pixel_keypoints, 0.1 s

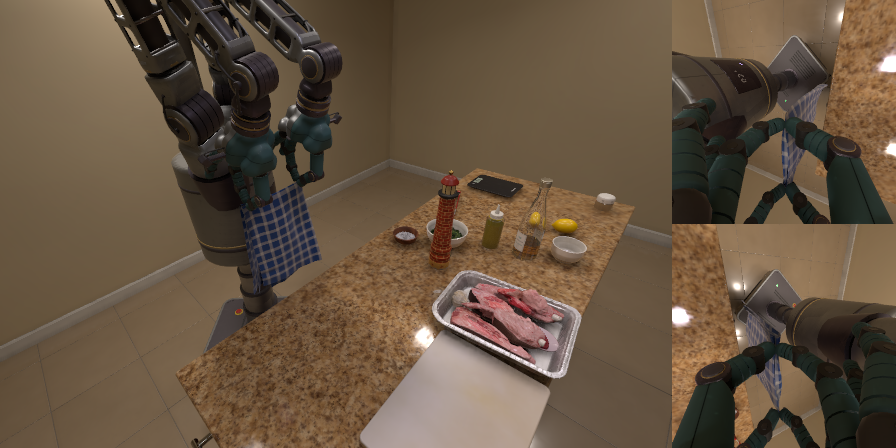R -251 -77 896, -26 60 75, -66 -68 32, 0, tips 0 -29 231, 37 124 232, 0 -3 231, -37 125 232. L -115 -148 995, -23 63 74, 67 66 -35, 0, tips 0 17 232, 37 -125 232, 0 -10 235, -37 -124 232. Camera 1679, -6 -84 -53

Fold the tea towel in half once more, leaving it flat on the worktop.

R413426519413474518409467518t500514495i500500500m500483490r500500500 L469396517465443516461437516t500482492i500500500m500528486r500499500
